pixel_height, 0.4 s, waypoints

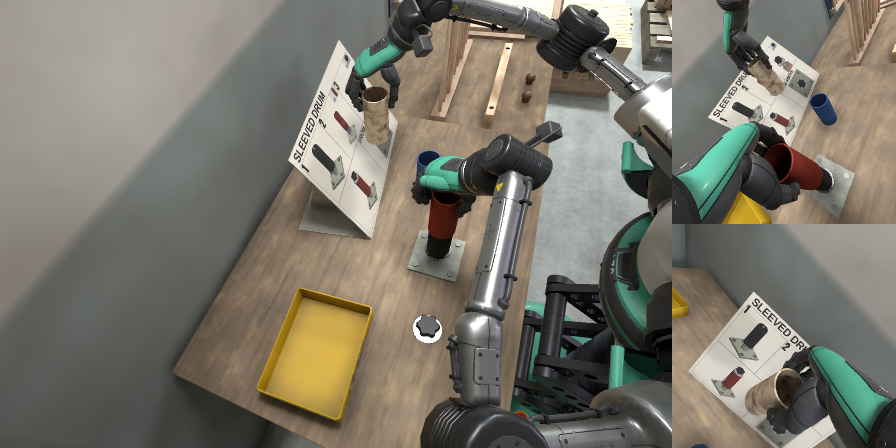R 12 508 643, 0 100 -1, -100 0 8, 48, tips 15 14 124, 20 78 125, 4 76 125, -12 70 122, -28 72 109. L 129 560 410, 1 100 0, 58 0 -81, 49, tips 15 -16 124, 21 -80 125, 4 -79 125, -13 -74 122, -28 -75 109. Base. Camera 775, -12 82 56, 99 14 0

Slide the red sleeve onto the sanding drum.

R374103267500500500485t501523496i499487498m501490498r500500500l500500500 L442220146500500500485t501488498i500508499m500505499r500500500l500500500 B500500500
